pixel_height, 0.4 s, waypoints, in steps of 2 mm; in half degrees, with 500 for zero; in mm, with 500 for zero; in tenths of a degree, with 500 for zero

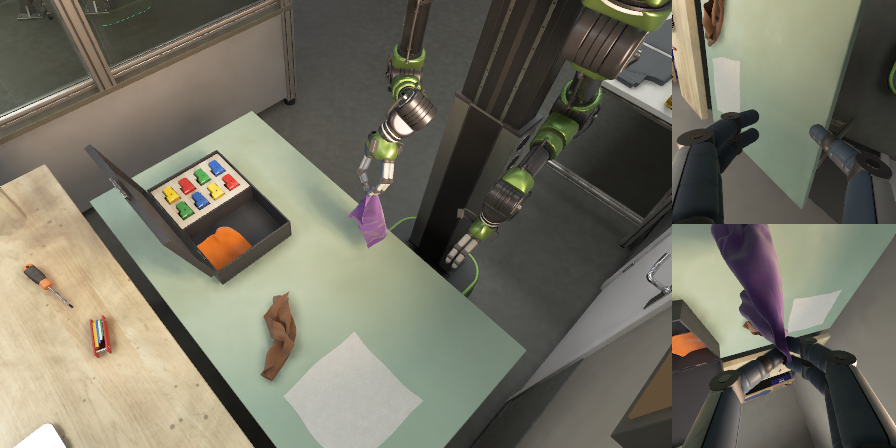R 118 921 720, -20 75 -63, 76 -29 -59, 0, tips 0 -6 144, 12 7 145, -12 7 145. L 378 1105 619, -51 74 -44, 52 67 53, 55, tips 0 37 145, 12 -35 147, -12 -35 147. Base. Camera 2084, 2 83 55, 100 -3 0

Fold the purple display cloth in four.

R362193582512472519500t500501500i500498499m500500499 L439263493513490512505t500502500i500497500m500497500 B500500500
